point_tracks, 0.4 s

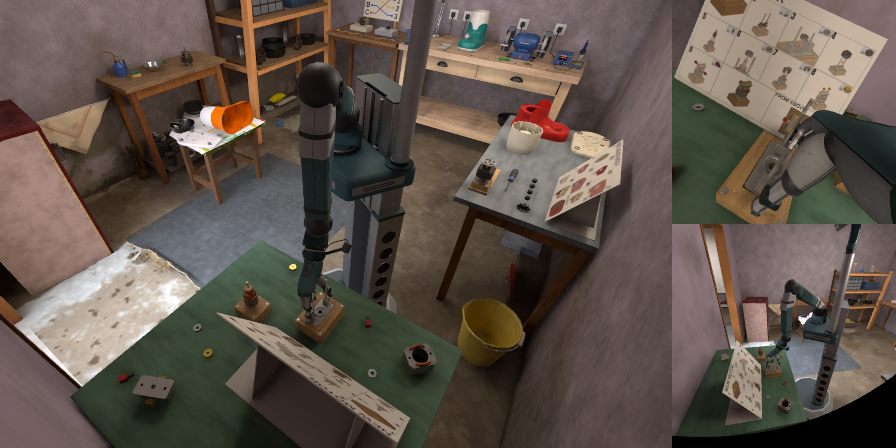R -49 231 962, 24 83 51, -56 55 -63, 64, tips 16 -8 124, 15 99 126, 6 43 73. Base. Camera 883, 2 -75 -67
0: (305.3, 273.1, 0.901)
1: (326.0, 295.1, 0.988)
2: (308.5, 315.8, 0.936)
3: (0.016, -0.008, 0.124)
4: (0.015, 0.099, 0.126)
5: (0.006, 0.043, 0.073)
base: (0.000, 0.000, 0.000)

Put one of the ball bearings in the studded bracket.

0: (304.7, 260.3, 0.868)
1: (326.2, 284.2, 0.956)
2: (308.0, 305.0, 0.903)
3: (0.016, -0.008, 0.125)
4: (0.015, 0.102, 0.125)
